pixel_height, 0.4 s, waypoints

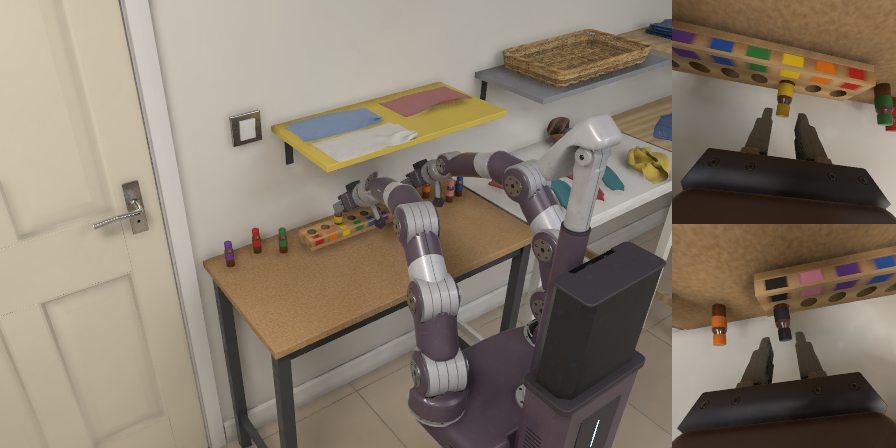R 204 919 1642, -43 63 64, -83 -1 -55, 33. L 6 918 1517, -42 64 64, -84 -1 -54, 33. Base. Camera 1027, -1 54 84, 100 2 0

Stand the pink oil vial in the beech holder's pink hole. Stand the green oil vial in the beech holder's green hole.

R418182108 L333210108500500500505 B500500500
